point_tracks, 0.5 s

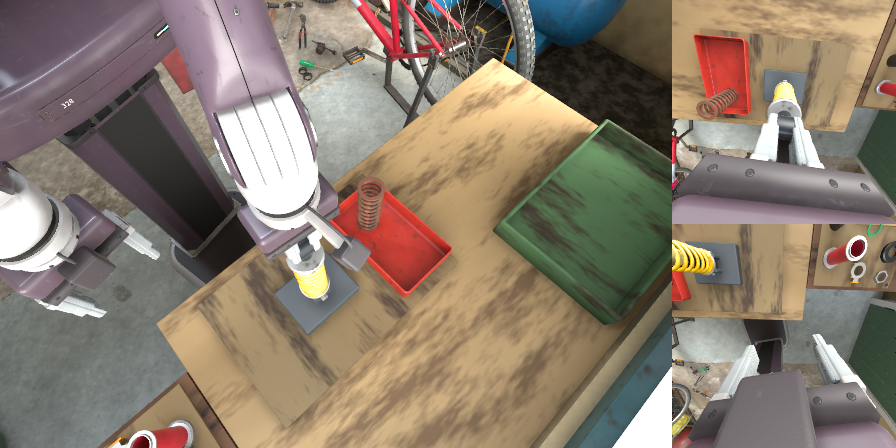R -266 64 457, 3 41 91, -58 75 -32, 79. L -45 27 484, 3 41 91, -80 55 -22, 20. Base. Camera 721, -4 -41 -91
0: (46.9, 239.3, 0.348)
1: (148.5, 244.7, 0.473)
2: (86.9, 308.3, 0.442)
10: (286.3, 201.7, 0.375)
11: (287.7, 252.9, 0.480)
12: (313.0, 235.5, 0.489)
base: (0.000, 0.000, 0.000)

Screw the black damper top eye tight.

0: (47.4, 239.7, 0.348)
1: (148.8, 245.0, 0.473)
2: (87.3, 308.6, 0.442)
10: (288.1, 202.5, 0.374)
11: (280.4, 259.4, 0.477)
12: (322.7, 230.2, 0.491)
